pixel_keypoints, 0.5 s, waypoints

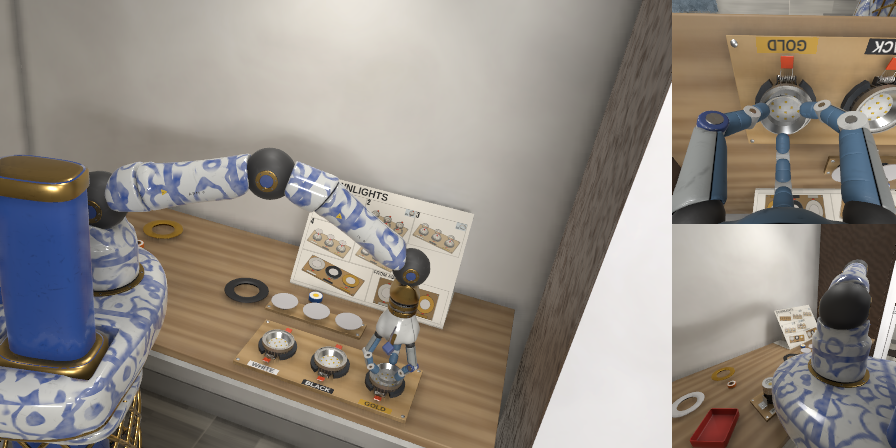R 114 305 1306, -13 88 46, -66 -42 63, 41, tips 0 -27 146, 25 15 146, -26 13 146. Base. Camera 899, 13 -88 -45

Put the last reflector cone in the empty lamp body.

R559648503557725506542706499t500505498i491495497m510496497 B500500500
